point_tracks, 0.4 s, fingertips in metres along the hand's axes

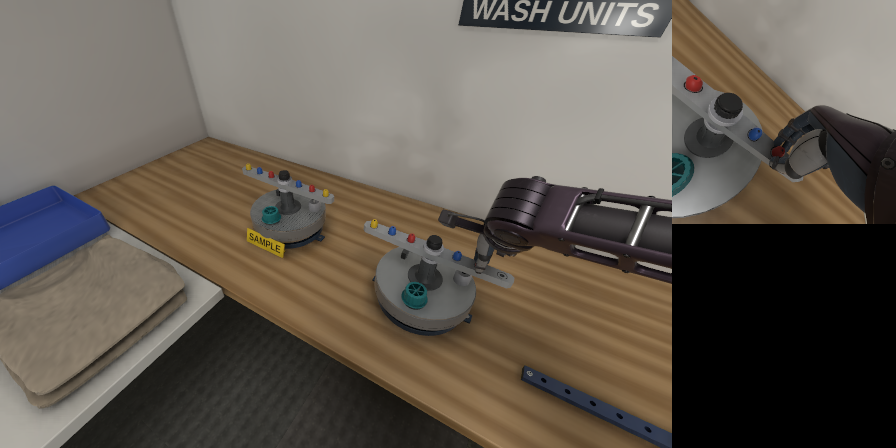R 253 66 525, 0 78 63, 52 -54 66, 13, tips 12 25 104, 20 51 105, 6 51 105, -9 36 47, -18 35 42. Base. Camera 539, 0 -78 -63
0: (504.7, 205.1, 0.449)
1: (478.3, 267.2, 0.514)
2: (482.0, 255.4, 0.536)
3 thumb: (0.012, 0.025, 0.104)
4 index: (0.020, 0.051, 0.105)
5 middle: (0.006, 0.051, 0.105)
6 ring: (-0.009, 0.036, 0.047)
7 little: (-0.018, 0.035, 0.042)
base: (0.000, 0.000, 0.000)

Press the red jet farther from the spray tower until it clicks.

0: (508.8, 192.2, 0.434)
1: (481.5, 256.2, 0.502)
2: (484.3, 247.4, 0.518)
3 thumb: (0.012, 0.030, 0.105)
4 index: (0.020, 0.048, 0.105)
5 middle: (0.006, 0.047, 0.105)
6 ring: (-0.009, 0.033, 0.056)
7 little: (-0.017, 0.033, 0.050)
